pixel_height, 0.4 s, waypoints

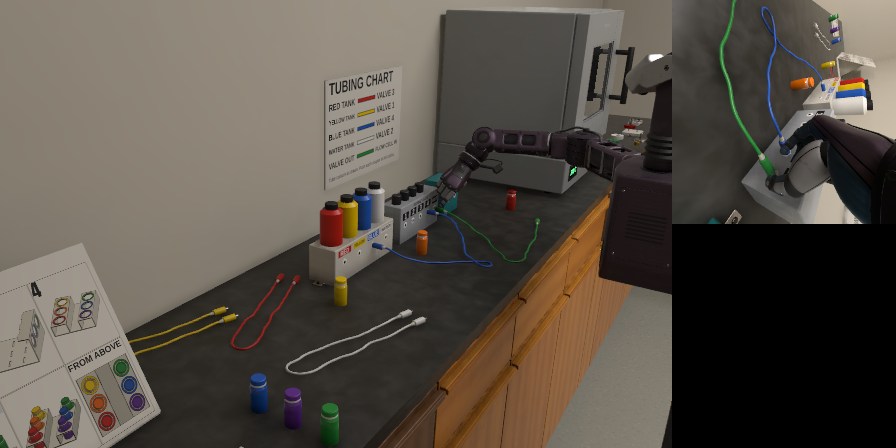R 317 575 1739, -34 85 40, -53 17 -83, 18, tips 12 18 105, 13 61 105, 6 36 62, -8 34 56, -18 33 50. Base. Camera 653, 0 35 94, 100 -1 0

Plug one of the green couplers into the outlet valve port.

R446197086501501501501t500501500i500500500m499500501r500500499l500500499 B500500500
